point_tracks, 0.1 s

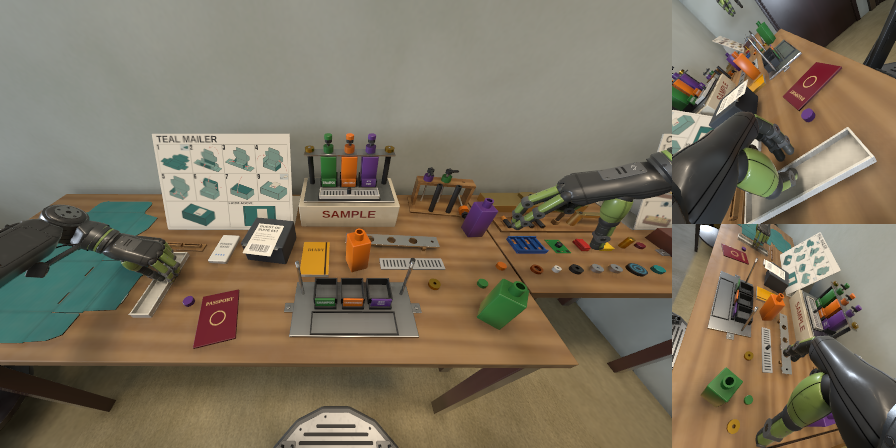R 399 15 407, 0 73 68, -88 -32 34, 96, tips 15 -12 123, 23 106 124, 6 106 125, -10 40 66, -21 39 60. L -444 138 584, 16 72 68, -99 12 11, 16, tips 15 -31 124, 24 -63 125, 6 -62 125, -10 -41 66, -22 -39 59. Base. Head 0 43. Camera 529, 0 -73 -68
0: (610.8, 172.7, 0.325)
1: (596.0, 242.4, 0.387)
2: (518.0, 220.9, 0.426)
3: (0.015, -0.012, 0.123)
4: (0.023, 0.106, 0.124)
5: (0.006, 0.106, 0.125)
6: (-0.010, 0.040, 0.066)
7: (-0.021, 0.039, 0.060)
10: (128.6, 246.0, 0.503)
11: (158.4, 276.5, 0.586)
12: (171.0, 275.2, 0.582)
13: (0.015, -0.031, 0.124)
14: (0.024, -0.063, 0.125)
15: (0.006, -0.062, 0.125)
16: (-0.010, -0.041, 0.066)
17: (-0.022, -0.039, 0.059)
base: (0.000, 0.000, 0.000)
head: (0.000, 0.749)

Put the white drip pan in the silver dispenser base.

0: (610.9, 172.6, 0.325)
1: (596.0, 242.4, 0.387)
2: (518.0, 220.9, 0.426)
5: (0.005, 0.106, 0.125)
10: (131.8, 248.8, 0.509)
11: (161.7, 278.5, 0.592)
12: (172.0, 277.5, 0.589)
13: (0.015, -0.034, 0.124)
14: (0.024, -0.059, 0.125)
15: (0.006, -0.057, 0.125)
17: (-0.022, -0.040, 0.059)
head: (0.002, 0.749)
